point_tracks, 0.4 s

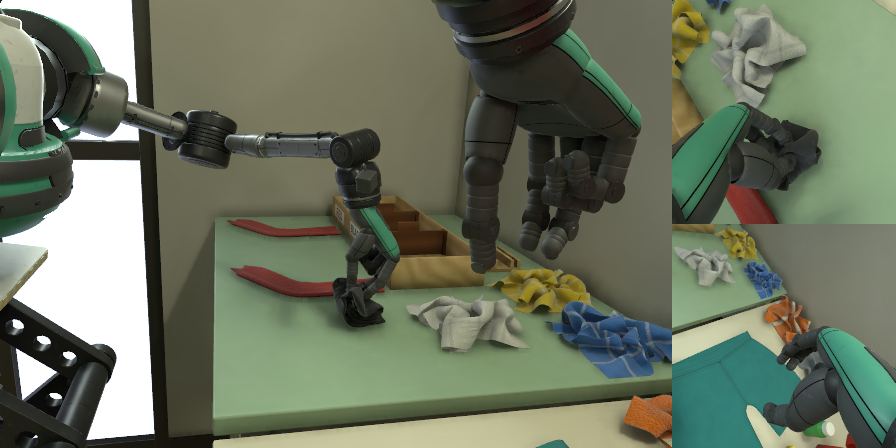R 118 12 354, -5 96 26, 78 -13 62, 49, tips 15 15 125, 23 79 126, 6 79 126, -10 40 66, -22 39 59. L 28 103 852, -48 86 19, -87 -44 -20, 0, tips 18 -44 122, 24 -59 126, 2 -50 122, -10 -43 56, -22 -42 51. Base. Camera 377, 4 -96 -26
0: (541.2, 49.4, 0.322)
1: (481.7, 249.1, 0.333)
2: (542.2, 233.2, 0.376)
3: (0.015, 0.015, 0.125)
4: (0.023, 0.079, 0.126)
5: (0.006, 0.079, 0.126)
6: (-0.010, 0.040, 0.066)
7: (-0.022, 0.039, 0.059)
10: (390.5, 223.0, 0.829)
11: (347.3, 285.4, 0.850)
12: (358.3, 290.7, 0.854)
13: (0.018, -0.044, 0.122)
14: (0.024, -0.059, 0.126)
15: (0.002, -0.050, 0.122)
16: (-0.010, -0.043, 0.056)
17: (-0.022, -0.042, 0.051)
base: (0.000, 0.000, 0.000)

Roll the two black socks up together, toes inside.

0: (541.2, 49.5, 0.322)
1: (481.5, 249.2, 0.333)
2: (542.1, 233.3, 0.375)
5: (0.006, 0.079, 0.125)
7: (-0.021, 0.038, 0.059)
10: (409.6, 229.9, 0.836)
11: (356.2, 284.5, 0.851)
12: (365.9, 291.5, 0.856)
13: (0.020, -0.074, 0.105)
14: (0.020, -0.039, 0.117)
15: (0.005, -0.041, 0.116)
17: (-0.021, -0.041, 0.051)
